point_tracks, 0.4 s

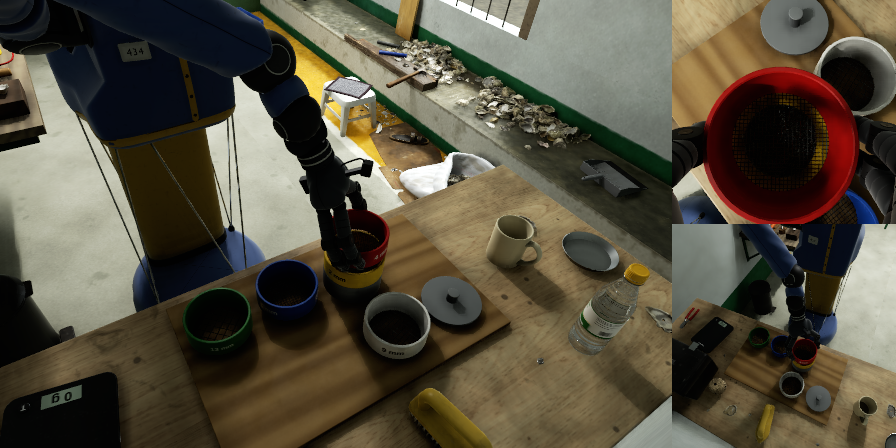R 38 23 862, 38 73 57, -20 67 -71, 115, tips 0 -73 177, 15 65 178, -15 65 178. Base. Camera 756, 4 -72 -69
0: (331.0, 186.7, 0.793)
1: (360.7, 212.1, 0.910)
2: (348.7, 261.0, 0.813)
3: (0.000, -0.073, 0.177)
4: (0.015, 0.065, 0.178)
5: (-0.015, 0.065, 0.178)
base: (0.000, 0.000, 0.000)

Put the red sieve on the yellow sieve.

0: (331.1, 189.6, 0.798)
1: (359.9, 217.1, 0.909)
2: (349.5, 260.3, 0.824)
3: (0.000, -0.062, 0.179)
4: (0.015, 0.056, 0.179)
5: (-0.015, 0.055, 0.179)
